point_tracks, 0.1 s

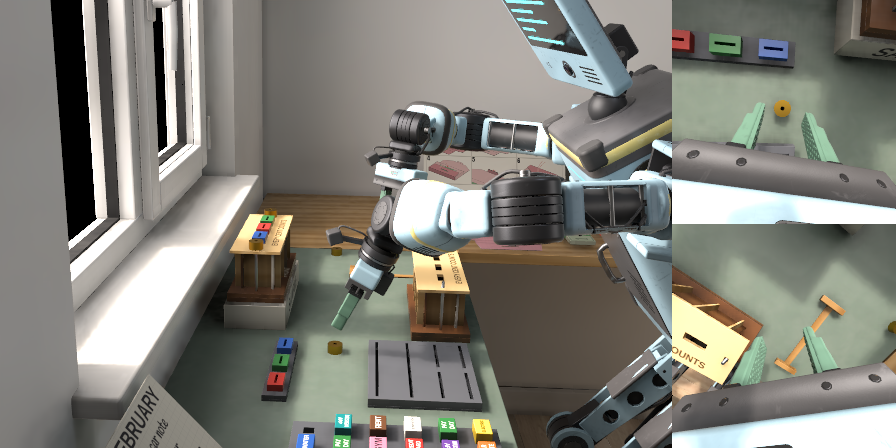R 123 -5 1768, -17 97 15, -70 -23 68, 48. L 12 165 1452, -45 83 33, 20 -27 94, 48. Base. Camera 634, 2 -96 -28
0: (401.3, 166.5, 1.749)
1: (403.1, 224.1, 1.745)
2: (380.0, 217.0, 1.791)
10: (372.7, 260.6, 1.413)
11: (345.1, 308.1, 1.484)
12: (338.0, 322.2, 1.420)
base: (0.000, 0.000, 0.000)

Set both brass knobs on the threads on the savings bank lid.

0: (395.1, 163.2, 1.782)
1: (392.4, 219.6, 1.773)
2: (373.3, 212.2, 1.826)
10: (371.5, 270.7, 1.421)
11: (343.4, 317.5, 1.491)
12: (336.7, 331.9, 1.427)
